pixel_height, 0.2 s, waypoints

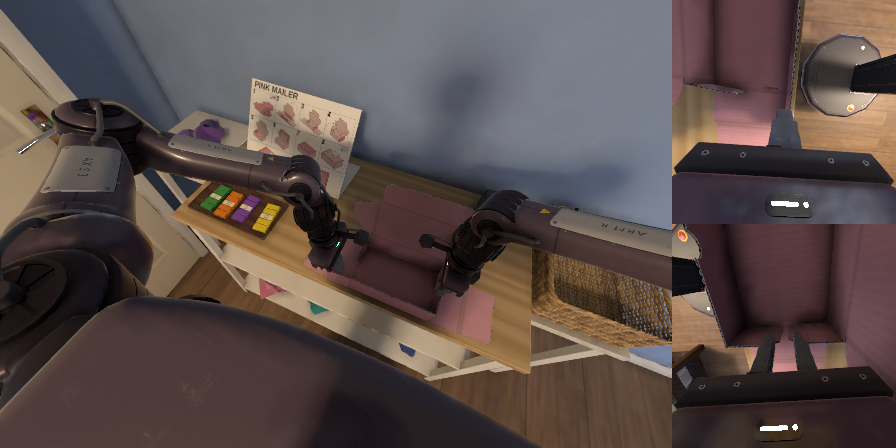R 272 624 239, -2 100 -5, 41 5 91, 25. L 10 596 282, 25 96 -9, -41 2 -91, 0. Base. Camera 701, 0 82 57, 100 0 0

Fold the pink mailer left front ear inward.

R440287064500500500504 L327273085499501501500 B500500500
